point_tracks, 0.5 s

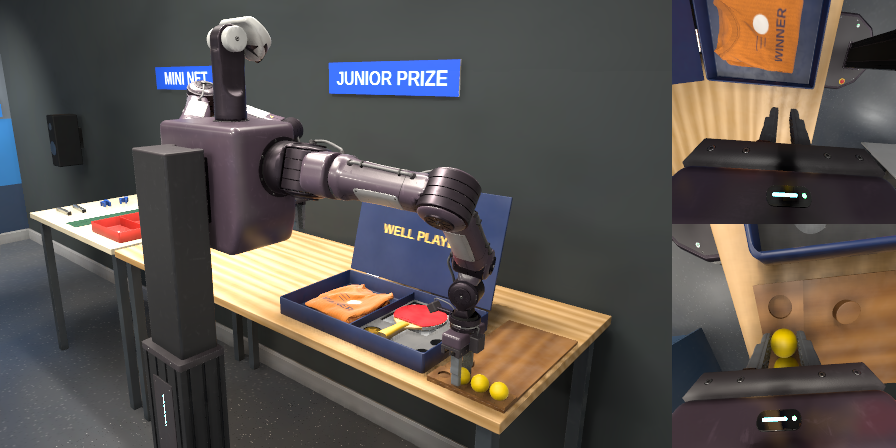R 287 348 1256, 1 96 26, 69 -19 70, 36. L -113 4 1655, 6 97 22, -69 20 -70, 16. Base. Camera 1500, -1 -96 -27
0: (463.2, 327.0, 1.225)
1: (453.8, 379.6, 1.237)
2: (466.6, 370.2, 1.276)
10: (294.7, 185.2, 1.628)
11: (293.3, 225.6, 1.642)
12: (302.0, 223.2, 1.667)
base: (0.000, 0.000, 0.000)

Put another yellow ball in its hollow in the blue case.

0: (464.2, 313.2, 1.217)
1: (454.9, 366.0, 1.230)
2: (467.2, 357.4, 1.267)
10: (294.6, 185.1, 1.628)
11: (293.2, 225.6, 1.642)
12: (302.0, 223.2, 1.667)
